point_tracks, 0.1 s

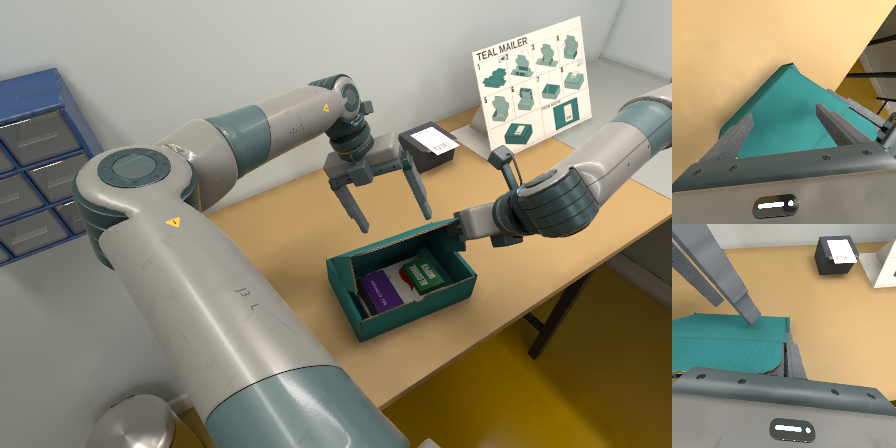R 226 7 746, -20 13 97, 95 -21 22, 3. L 111 -11 753, 46 69 56, 87 -20 -45, 117. Base. Camera 692, -6 -71 -71
0: (491.8, 217.7, 0.630)
1: (449.2, 227.8, 0.744)
2: (459.8, 225.3, 0.749)
10: (367.4, 169.3, 0.685)
11: (428.1, 209.6, 0.721)
12: (361.2, 224.7, 0.784)
base: (0.000, 0.000, 0.000)

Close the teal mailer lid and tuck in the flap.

0: (491.6, 217.7, 0.632)
1: (444.8, 228.9, 0.744)
2: (464.2, 224.3, 0.754)
10: (372.4, 173.8, 0.692)
11: (432.3, 213.8, 0.727)
12: (365.7, 228.1, 0.790)
